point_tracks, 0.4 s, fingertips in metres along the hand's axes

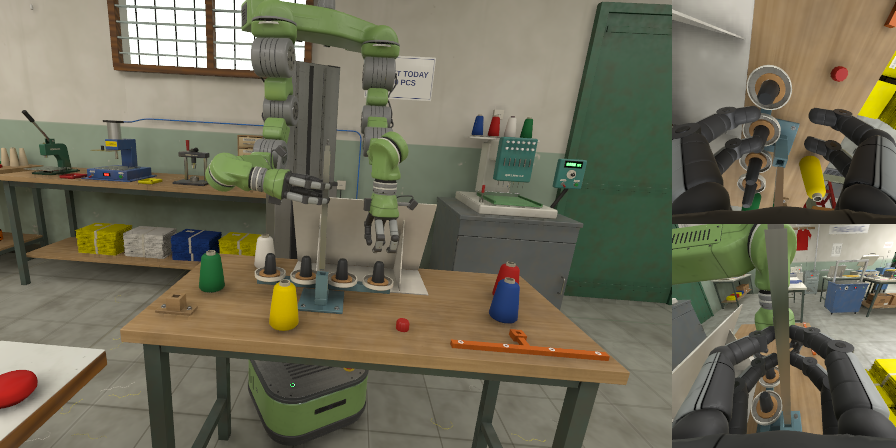R -27 -77 876, 98 20 0, -5 25 -97, 8, tips 18 -13 146, 18 11 146, -18 12 146, -18 -13 146. L 111 66 929, -6 96 26, 15 26 -95, 47, tips 18 32 130, 18 -31 131, -18 -32 131, -18 31 131. Base. Camera 452, 6 -97 -25
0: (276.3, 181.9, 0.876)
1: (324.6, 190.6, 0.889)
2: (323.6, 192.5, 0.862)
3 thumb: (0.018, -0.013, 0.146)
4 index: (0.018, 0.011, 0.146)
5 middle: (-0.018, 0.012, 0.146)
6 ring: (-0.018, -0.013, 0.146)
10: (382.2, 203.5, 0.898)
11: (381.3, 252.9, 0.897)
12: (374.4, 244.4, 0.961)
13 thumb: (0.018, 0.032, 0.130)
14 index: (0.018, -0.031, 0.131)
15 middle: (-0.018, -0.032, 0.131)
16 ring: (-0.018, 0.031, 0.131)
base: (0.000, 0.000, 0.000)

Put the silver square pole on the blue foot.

0: (276.8, 183.3, 0.874)
1: (325.1, 192.4, 0.884)
2: (324.4, 193.8, 0.865)
3 thumb: (0.018, 0.002, 0.138)
4 index: (0.018, -0.013, 0.134)
5 middle: (-0.018, -0.012, 0.134)
6 ring: (-0.018, 0.011, 0.134)
10: (382.2, 203.4, 0.898)
11: (381.3, 252.9, 0.897)
12: (374.4, 244.4, 0.961)
13 thumb: (0.018, 0.031, 0.131)
15 middle: (-0.018, -0.031, 0.131)
